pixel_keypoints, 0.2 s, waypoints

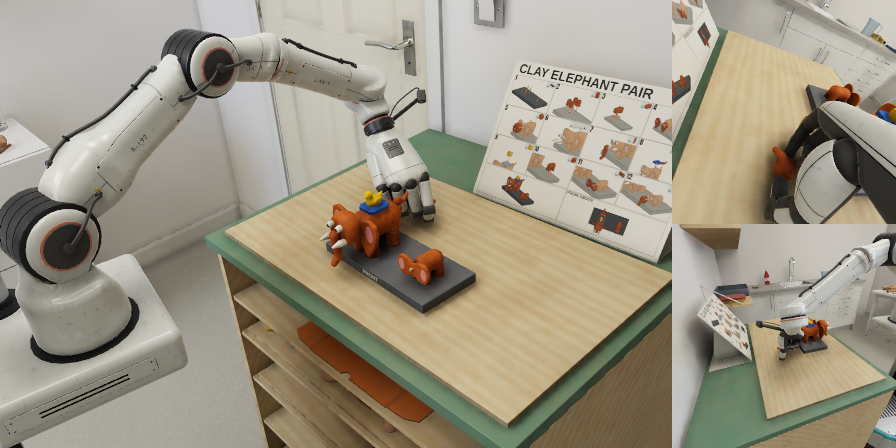R 181 -20 1378, 28 80 53, 23 48 -85, 17, tips 25 39 155, 24 94 157, 9 62 105, -14 57 94, -31 56 84. Base. Camera 730, -11 -85 -52

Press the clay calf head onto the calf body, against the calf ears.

R571414500580480498585490502t500502500i501495500m500500499r500500500l500500500 B500500500
